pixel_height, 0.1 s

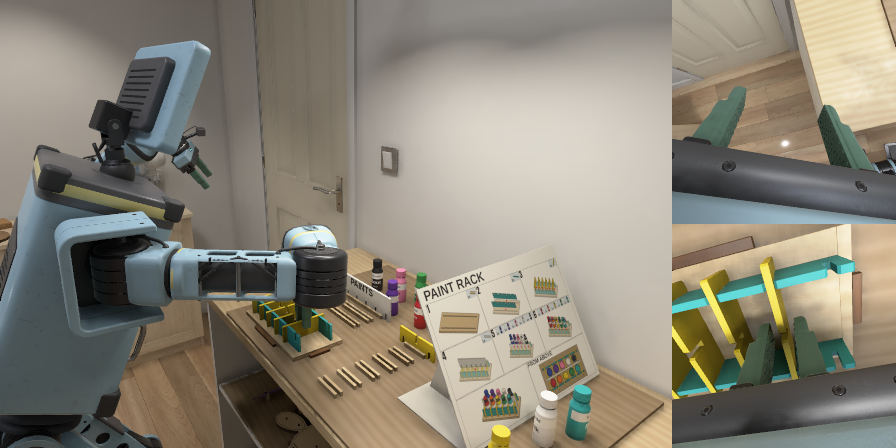R -90 588 1040, -1 100 1, 55 1 -84, 20. L -422 312 1470, 48 82 32, 13 29 -95, 70. Base. Camera 651, 0 30 95, 100 1 0

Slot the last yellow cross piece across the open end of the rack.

R303317070 L205178339 B500500500
